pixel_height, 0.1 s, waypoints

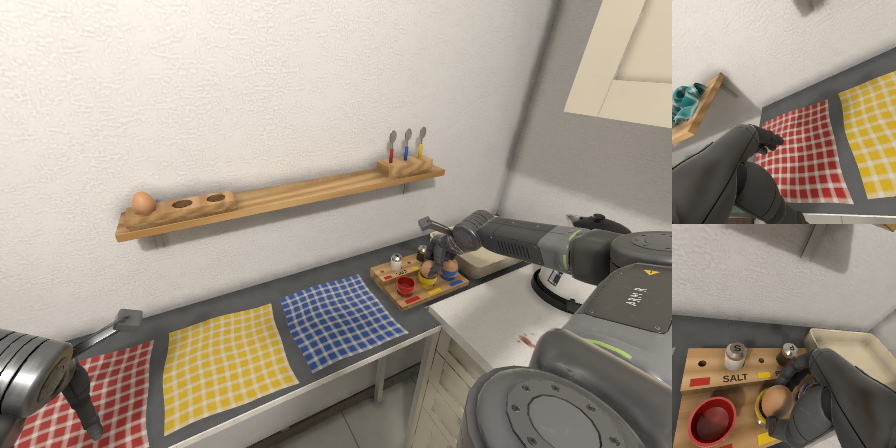R 263 522 668, -21 98 4, 17 0 98, 36, tips 15 19 124, 24 70 125, 7 69 125, -10 42 58, -21 41 53. L -384 465 262, 0 100 0, 75 0 -66, 96, tips 15 12 123, 21 -106 124, 4 -106 125, -13 -107 122, -28 -104 102. Base. Head -49 30. Camera 600, 0 50 87, 100 0 0

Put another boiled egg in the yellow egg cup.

R429267074500500500485t500508499i500496499m500496499r500500500l501500500 L082402135
